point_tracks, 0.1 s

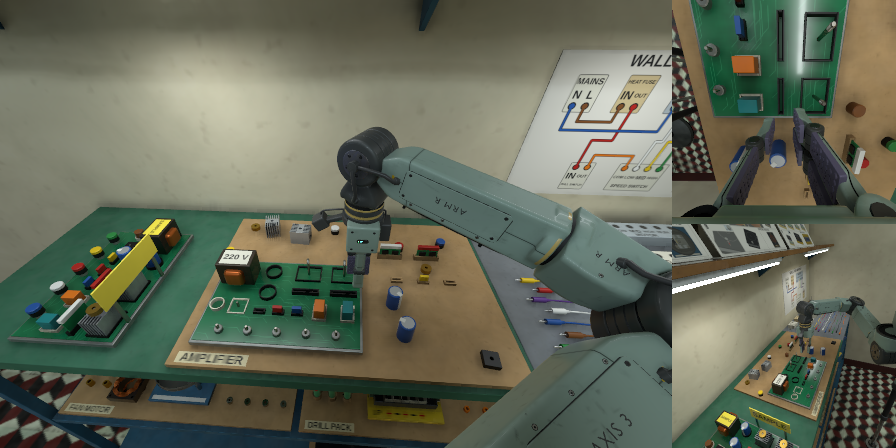R 44 97 543, -1 79 61, 6 -61 79, 23. Base. Head 4 38. Camera 505, 0 -79 -62
0: (361.3, 224.4, 0.469)
1: (357.1, 280.6, 0.526)
2: (357.1, 264.1, 0.560)
base: (0.000, 0.000, 0.000)
head: (0.068, 0.663)

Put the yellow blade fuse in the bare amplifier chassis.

0: (396.0, 217.7, 0.484)
1: (388.9, 272.9, 0.541)
2: (387.0, 257.2, 0.575)
